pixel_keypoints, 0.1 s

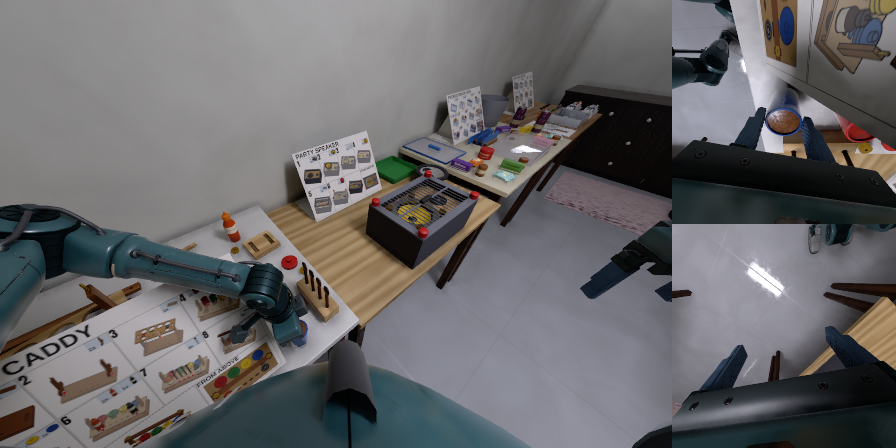R 474 108 360, 0 74 67, -100 -3 3, 110. L -93 250 532, 16 69 71, -39 -62 68, 50. Base. Camera 605, 0 -74 -67

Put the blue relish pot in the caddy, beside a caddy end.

L443624500458640492463673509 B500500500
